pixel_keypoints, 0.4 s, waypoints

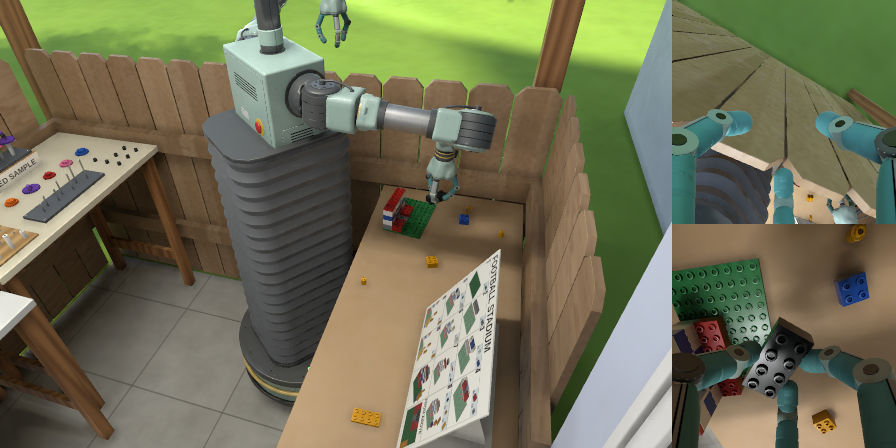R 331 -90 1501, 2 76 65, 45 57 -69, 32, tips 0 -29 146, 16 14 144, -16 14 144. L -4 -644 1621, 4 77 64, 74 -45 49, 60, tips 0 38 146, 33 -19 147, -33 -19 147. Base. Camera 1014, -5 -77 -64

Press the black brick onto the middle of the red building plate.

R569402504560445497570451512t500513496i495493497m505493497 L496170500507219502488230498t500499500i500500499m500500500 B500500500
